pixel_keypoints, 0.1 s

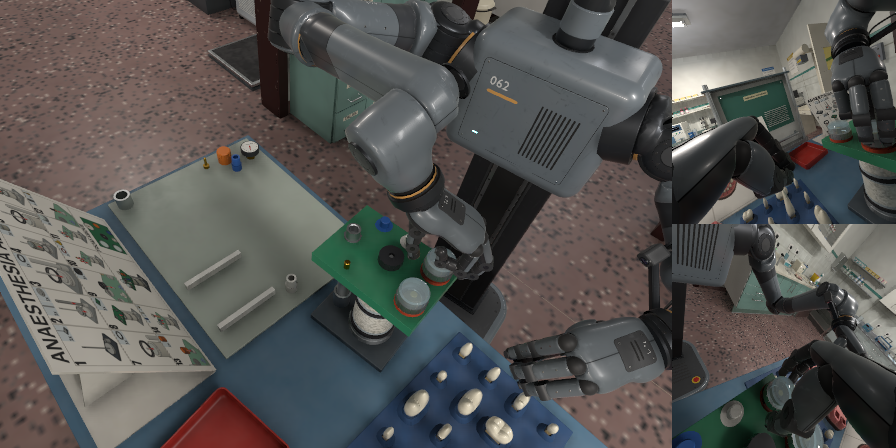R 144 47 593, -8 63 77, 96 26 -12, 52, tips 17 13 124, 27 80 124, 6 81 125, -13 40 66. L 223 163 519, -61 37 70, 74 -5 67, 0, tips 15 -38 123, 24 -49 124, 6 -50 124, -13 -51 121. Base. Camera 723, 7 -63 -77

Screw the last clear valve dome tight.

R629464499581552486623548514t500505500i500495500m500495500r500500500 L789670500t500497500i500497500m500500499r499499500 B500500500
